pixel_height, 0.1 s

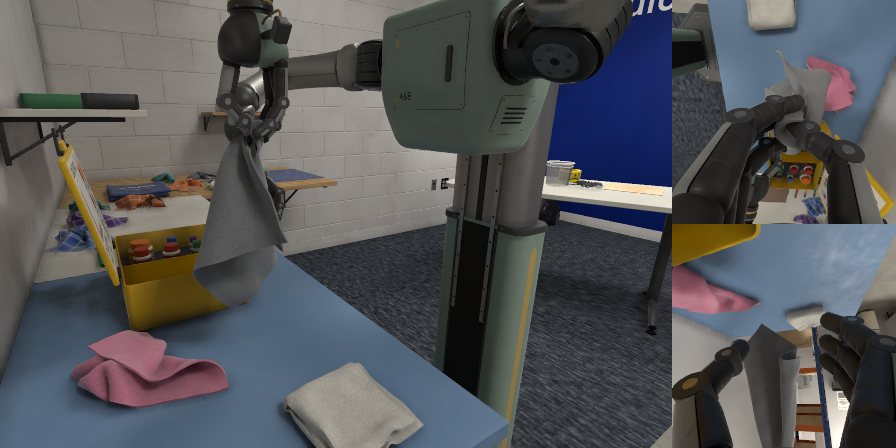R -168 206 747, 21 74 -64, 95 1 33, 69, tips 0 -44 145, 23 43 147, 0 42 147, -23 43 146. L -112 22 558, 1 100 0, -86 1 -51, 2, tips 0 10 144, 23 9 142, 0 -9 147, -23 3 143. Base. Camera 412, 0 28 96, 100 -1 0

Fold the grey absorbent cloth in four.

R252218206500500500501t500500500i500500500m500500500r500500500 L257129390500500500498t500483491i500501500m500515494r500503498 B500500500
